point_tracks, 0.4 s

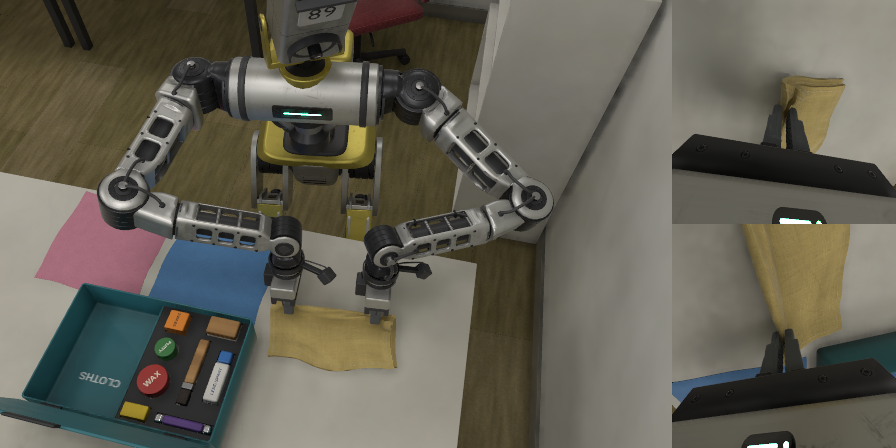R -97 171 1205, -2 71 70, -12 70 -71, 5. L 82 189 1192, -2 72 70, -12 69 -71, 8. Base. Camera 1132, 0 -57 -82
0: (286.2, 267.2, 1.120)
1: (289.6, 300.2, 1.214)
2: (287.4, 309.8, 1.196)
10: (378.9, 276.7, 1.108)
11: (374.0, 319.8, 1.182)
12: (375.1, 309.1, 1.201)
base: (0.000, 0.000, 0.000)

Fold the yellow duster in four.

0: (289.9, 255.9, 1.150)
1: (292.5, 291.2, 1.240)
2: (290.5, 299.9, 1.221)
10: (379.6, 265.6, 1.137)
11: (375.1, 309.8, 1.207)
12: (376.0, 300.2, 1.227)
